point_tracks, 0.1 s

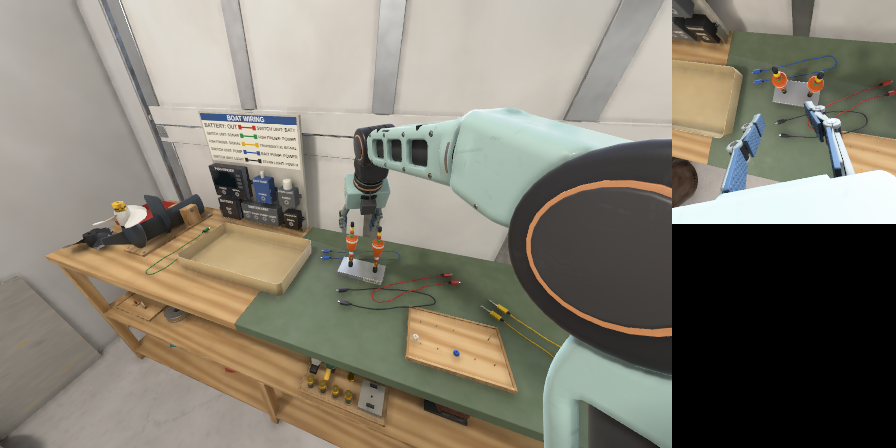R 65 5 645, -3 53 85, 100 -4 6, 70. Camera 616, 0 -85 -53
0: (363.0, 198.8, 0.544)
1: (341.9, 225.5, 0.643)
2: (372.9, 224.1, 0.648)

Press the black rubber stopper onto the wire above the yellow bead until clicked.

done
